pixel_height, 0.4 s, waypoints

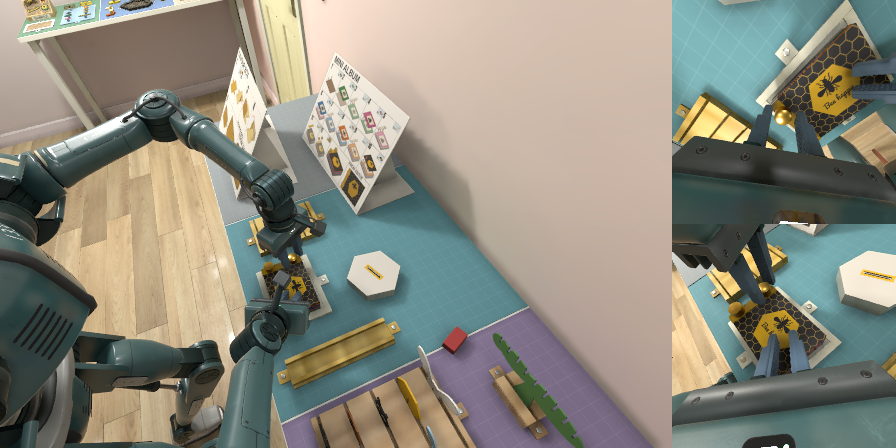R -141 662 382, 10 64 76, 99 0 -13, 15. L -148 658 483, 0 100 -1, -60 0 -80, 32. Base. Camera 711, -5 75 66, 100 7 0

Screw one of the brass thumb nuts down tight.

R291298045498500500500 L291255052499402500500 B500500500
